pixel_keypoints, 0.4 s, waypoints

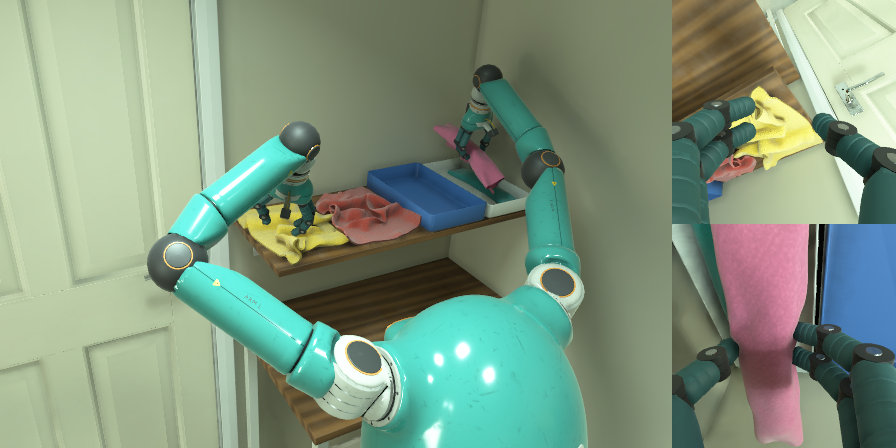R 370 -201 1725, -4 68 73, -90 30 -33, 38, tips 0 -43 145, 12 14 146, -12 11 148. L -110 -4 1275, -20 60 77, -97 -23 -8, 45, tips 0 32 145, 12 -30 147, -12 -31 147. Base. Camera 1069, 4 -89 -46

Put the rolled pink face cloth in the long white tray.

R636359515635408510623415512t500515498i500492497m500485494 L454439500t500500500i500500500m500500500 B500500500
